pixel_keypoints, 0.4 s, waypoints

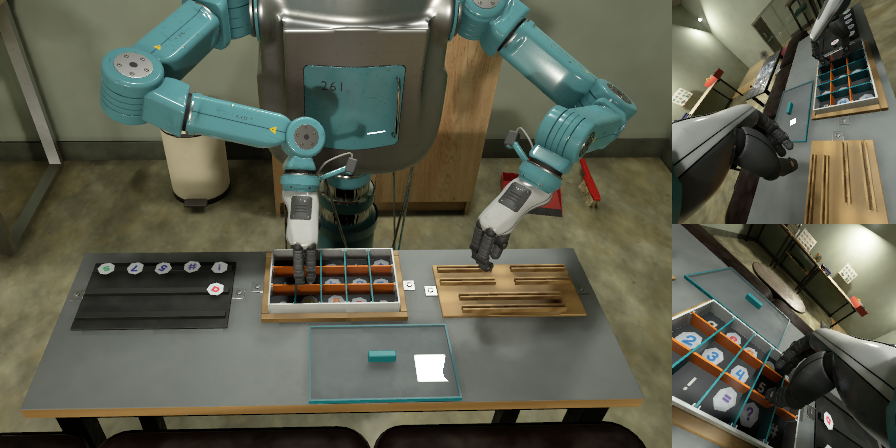R -50 75 1031, -1 76 65, -6 64 -76, 33, tips 15 23 125, 23 70 126, 7 71 125. L 248 51 960, -2 75 66, 75 -43 51, 12, tips 13 -33 124, 21 -61 125, 4 -61 125. Base. Camera 784, 1 -75 -66

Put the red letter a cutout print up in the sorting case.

R381490487388555486390583491t500500500i500500500m500500500 L666459500658538501644553499t500500500i500500500m500500500 B500500500
